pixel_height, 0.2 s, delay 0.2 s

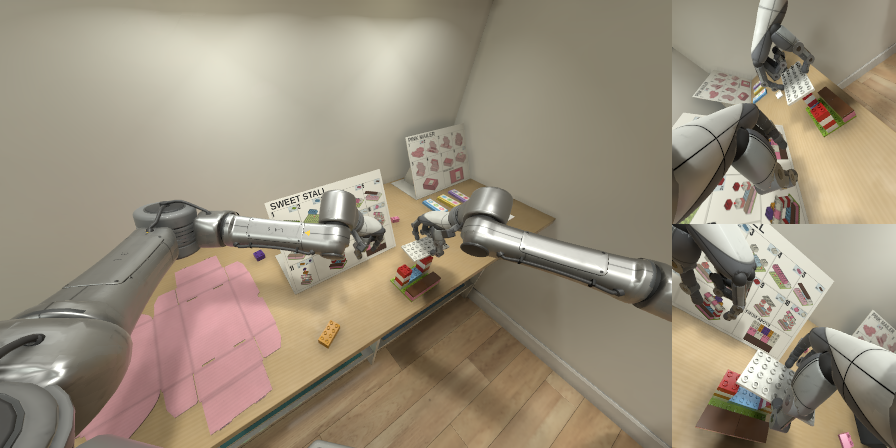R 263 491 484, 0 100 0, -39 0 92, 34, tips 14 16 126, 16 84 127, 7 49 68, -11 46 60. L 91 500 468, -4 100 8, -81 1 -59, 21, tips 14 -25 134, 17 -77 136, 7 -47 80, -11 -43 71. Base. Head 9 40. Camera 641, 0 64 77, 100 0 0

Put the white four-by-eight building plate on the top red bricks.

R417253125500481501485t501524494i503477493m500500501r500500500 L366251141500500500499t500500500i500500500m500500501r500500500 B500500500
